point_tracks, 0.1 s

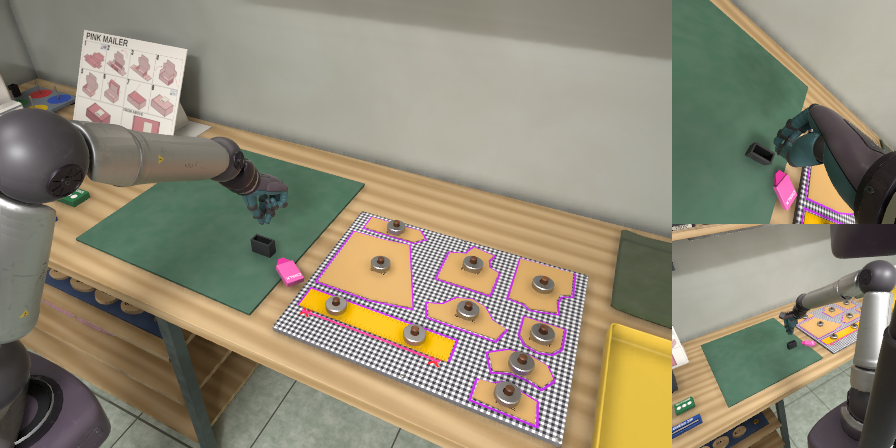R -155 -14 1068, 1 79 61, 47 -55 69, 0, tips 16 43 123, 23 52 125, 6 49 124, -10 40 64, -21 39 58. Base. Camera 746, -1 -79 -61
0: (256.1, 168.4, 0.994)
1: (259.3, 219.1, 1.061)
2: (264.7, 214.1, 1.075)
3: (0.016, 0.043, 0.123)
4: (0.023, 0.052, 0.125)
5: (0.006, 0.049, 0.124)
6: (-0.010, 0.040, 0.064)
7: (-0.021, 0.039, 0.058)
base: (0.000, 0.000, 0.000)

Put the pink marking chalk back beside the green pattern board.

0: (257.3, 169.2, 0.991)
1: (258.6, 221.5, 1.054)
2: (267.5, 213.6, 1.076)
3: (0.015, 0.027, 0.125)
4: (0.025, 0.065, 0.127)
5: (0.007, 0.065, 0.126)
6: (-0.010, 0.040, 0.065)
7: (-0.020, 0.039, 0.058)
